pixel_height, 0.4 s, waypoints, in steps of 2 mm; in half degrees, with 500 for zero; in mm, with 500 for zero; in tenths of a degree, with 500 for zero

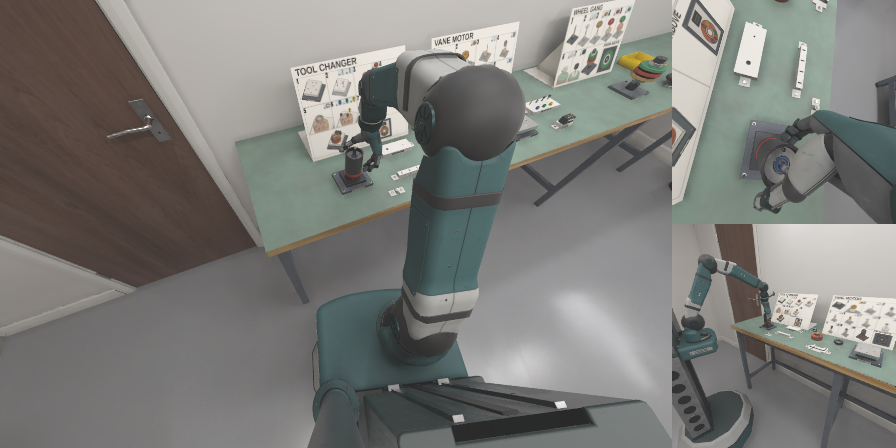R 61 520 569, -59 80 10, 79 60 -14, 85, tips 15 -3 124, 24 97 125, 6 97 125. Base. Camera 1483, 0 85 52, 100 0 0

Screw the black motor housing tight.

R353157481500394500501t500500500i500500500m500500500 B500500500
